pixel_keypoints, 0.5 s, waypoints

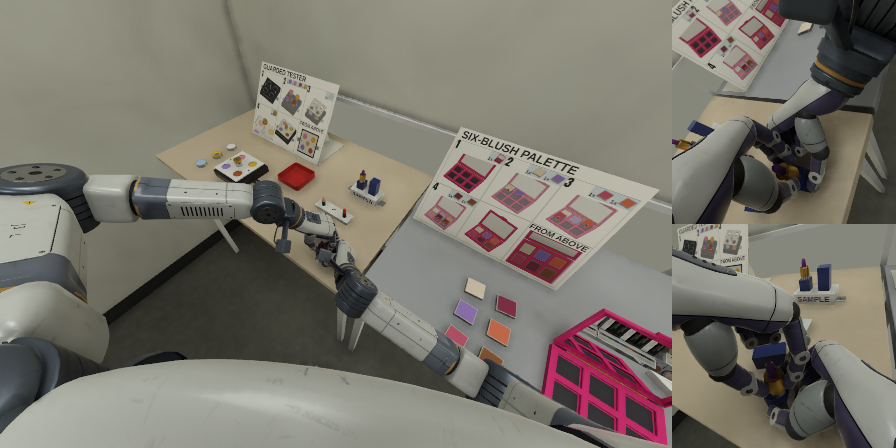R -39 88 665, -64 12 76, 50 -68 53, 13, tips 16 28 124, 16 66 125, 7 45 62, -10 43 56, -22 42 51. L -40 66 635, 0 61 79, -97 18 -14, 14, tips 16 -32 124, 23 -59 125, 6 -61 124, -10 -41 59, -21 -40 53. Base. Head 9 52. Camera 594, 0 -62 -79

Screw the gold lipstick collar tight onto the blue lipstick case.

R514541501484546506488538496t501514496i501487496m500500500r500500500l501499501 L483496513482532519488537501t502473489i498511496m499512495r500499498l500499499 B500500500
